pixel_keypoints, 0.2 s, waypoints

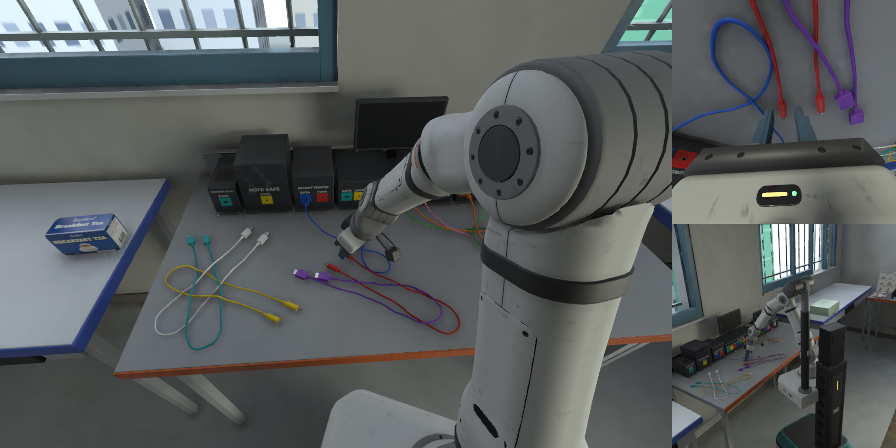R 31 68 737, -25 48 84, -69 52 -50, 29. Base. Head 17 46. Camera 603, 0 -70 -72

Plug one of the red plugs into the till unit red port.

R526510513 B500500500
